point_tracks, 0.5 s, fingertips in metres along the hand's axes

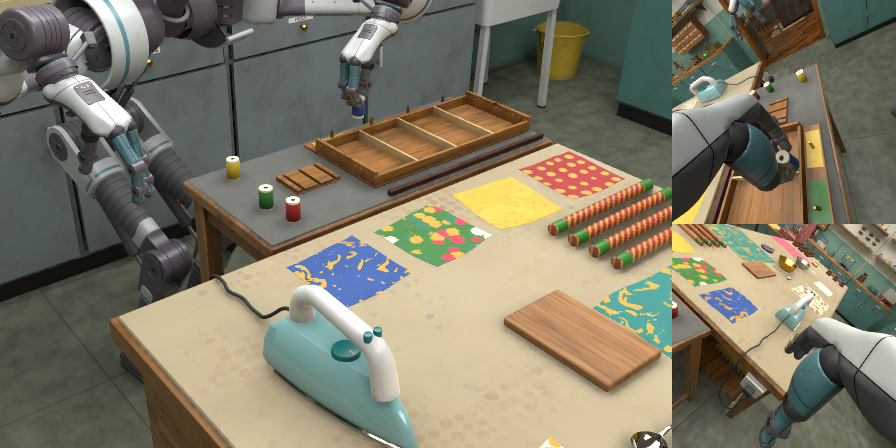R -357 -76 1338, 0 86 51, 80 30 -51, 119, tips 21 -14 152, 30 130 154, 6 130 155. L 48 -285 1848, -2 86 52, 52 -43 73, 18, tips 21 -38 153, 30 -76 154, 6 -76 155. Base. Camera 808, 0 -86 -51
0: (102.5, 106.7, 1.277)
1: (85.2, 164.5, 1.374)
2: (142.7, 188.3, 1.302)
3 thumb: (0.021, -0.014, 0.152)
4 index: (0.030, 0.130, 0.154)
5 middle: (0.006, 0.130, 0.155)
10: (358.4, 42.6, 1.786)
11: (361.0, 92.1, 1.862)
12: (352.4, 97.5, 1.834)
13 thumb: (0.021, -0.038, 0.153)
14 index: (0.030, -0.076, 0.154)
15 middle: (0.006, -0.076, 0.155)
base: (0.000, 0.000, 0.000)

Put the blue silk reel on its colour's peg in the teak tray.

0: (102.7, 106.8, 1.277)
1: (85.1, 164.5, 1.374)
2: (142.6, 188.6, 1.302)
10: (397.6, 31.1, 1.856)
11: (396.5, 79.8, 1.928)
12: (391.9, 83.0, 1.911)
13 thumb: (0.022, -0.049, 0.150)
14 index: (0.029, -0.070, 0.152)
15 middle: (0.007, -0.070, 0.153)
